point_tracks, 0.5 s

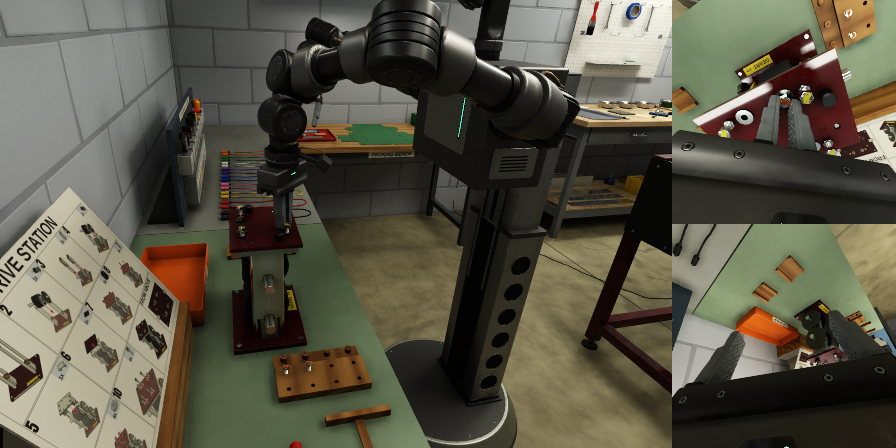R -119 -321 1284, -18 98 -3, 95 17 -26, 100. L -109 -7 854, -4 90 43, -45 37 -81, 12. Camera 1394, 4 -90 -43
0: (303.9, 82.6, 1.287)
1: (279.2, 118.1, 1.300)
2: (314.7, 122.0, 1.268)
10: (281.7, 163.8, 0.802)
11: (278.2, 222.3, 0.841)
12: (286.6, 216.7, 0.867)

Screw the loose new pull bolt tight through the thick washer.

0: (304.1, 82.5, 1.288)
1: (279.4, 118.0, 1.300)
2: (314.9, 122.0, 1.269)
10: (285.2, 163.6, 0.806)
11: (279.3, 218.4, 0.859)
12: (292.4, 219.6, 0.856)
